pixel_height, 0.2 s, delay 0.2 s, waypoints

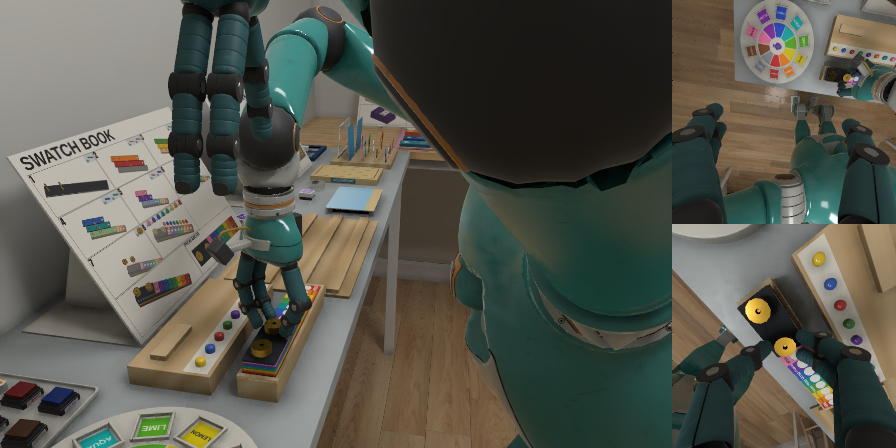R -77 359 591, 0 100 0, -73 0 68, 26, tips 0 -22 146, 12 21 147, -12 21 147. L -71 85 384, 0 100 0, 10 0 99, 126, tips 0 75 145, 12 -74 147, -12 -74 147. Base. Camera 431, 0 36 93, 100 0 0

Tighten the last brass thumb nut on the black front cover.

R274318072500391500501t500499500i500499499m500500500 L236142346500500500500 B500500500
